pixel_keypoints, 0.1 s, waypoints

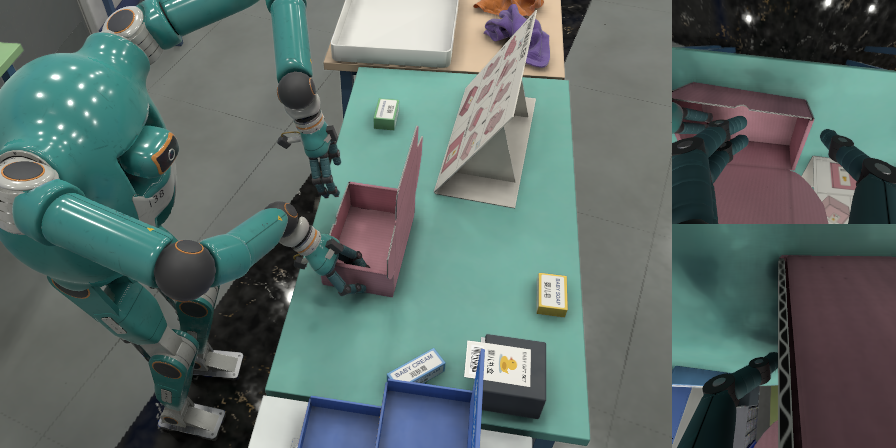R 54 125 1374, 70 57 43, 20 -74 65, 5, tips 0 -11 144, 12 11 145, -12 10 145. L -6 -106 1422, 30 64 70, 14 -76 63, 80, tips 0 49 145, 12 -48 147, -12 -48 147. Base. Camera 1139, -6 -66 -75

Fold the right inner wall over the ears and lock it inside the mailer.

R486539492523595497524577500t500498500i500501500m500502500 L479366502500402503493454500t500500500i500500500m500499500 B500500501
